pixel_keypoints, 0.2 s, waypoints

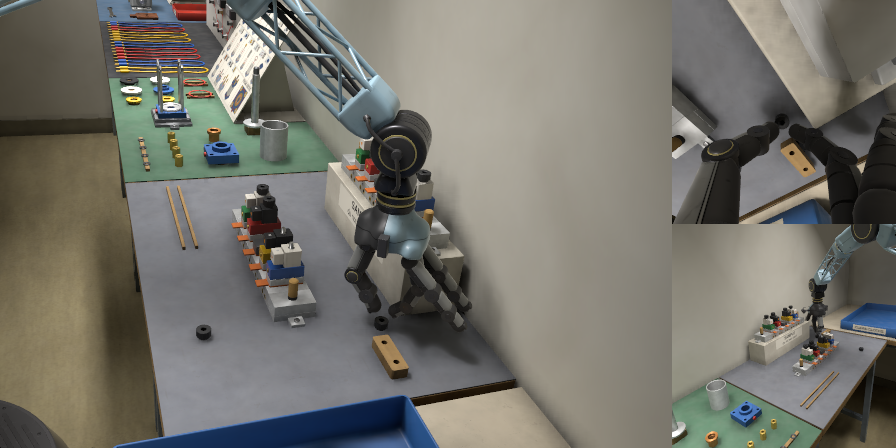R 81 129 1109, -5 89 46, 95 19 -26, 12, tips 0 -19 176, 30 124 158, 0 17 178, -30 125 157. Camera 681, 9 -88 -47

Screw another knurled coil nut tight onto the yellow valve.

R553532506538624506556630506t500500500i500502498m500500500r500500500
